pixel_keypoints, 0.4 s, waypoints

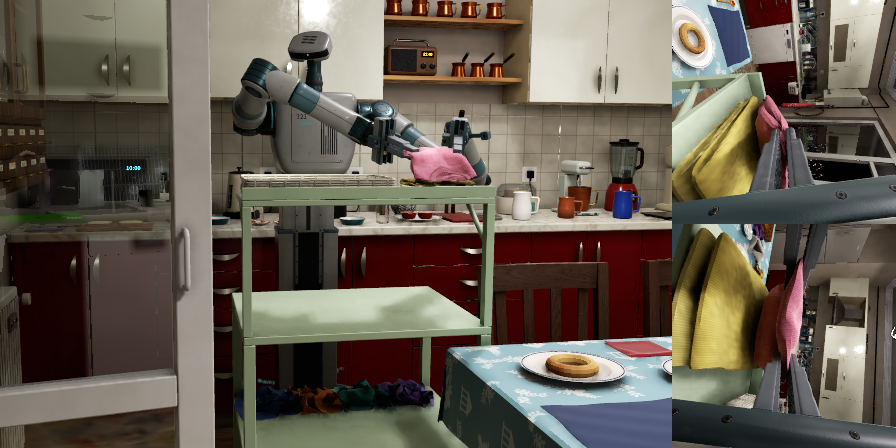R 209 -191 2051, 52 34 -79, 6 -93 -37, 10. L 332 -192 2072, -16 35 -92, 6 -93 -37, 8. Base. Camera 1301, 1 -99 -12

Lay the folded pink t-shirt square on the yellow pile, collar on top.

R548386508573410508574399509 L617387508617399509616410508 B500500500
